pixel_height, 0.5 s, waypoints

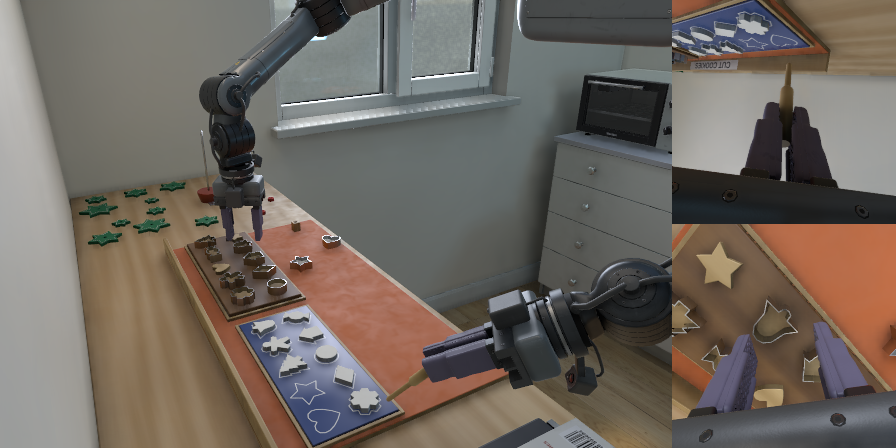R -206 433 990, 0 100 6, 100 1 -8, 50. L 103 368 468, -87 46 19, -21 0 -98, 11. Base. Camera 499, -1 39 92, 100 3 0

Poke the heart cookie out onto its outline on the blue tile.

R304224066496573501500 L436361131500500500489 B500500500
